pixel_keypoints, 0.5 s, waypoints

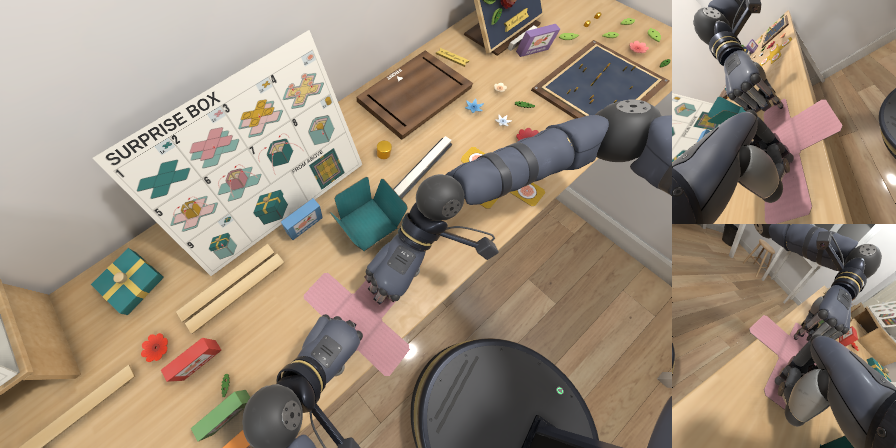R 107 136 633, -3 51 86, -60 68 -42, 0, tips 21 44 80, 17 48 124, 6 44 75, -10 40 66, -22 39 59. L 21 223 601, 14 30 94, -58 80 -17, 0, tips 21 -44 81, 18 -45 124, 6 -43 75, -10 -40 66, -23 -39 60. Base. Camera 653, -6 -41 -91

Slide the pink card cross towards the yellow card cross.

R581558487569590489564602489t500500500i500500500m500500500r500500500l500500500 L519679482521681485527667485t500499500i499493502m500500500r500500500l500501500 B500500500
